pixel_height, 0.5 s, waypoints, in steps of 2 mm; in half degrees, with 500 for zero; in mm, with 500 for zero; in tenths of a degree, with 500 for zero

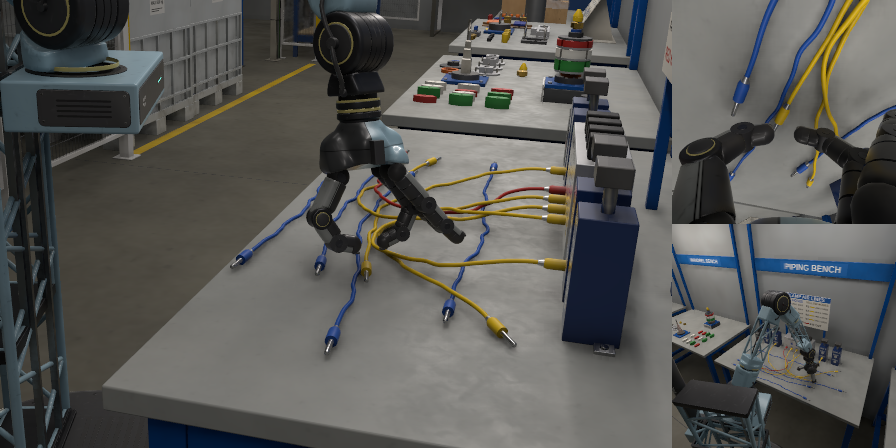R 61 414 1086, 12 98 -17, 94 -5 34, 23, tips 0 -24 158, 30 125 157, 0 23 160, -30 119 162. Base. Camera 1293, 1 33 94, 100 -4 0

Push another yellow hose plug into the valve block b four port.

R368262427500498500499t500500499i500500500m500500500r500506494 B500500500
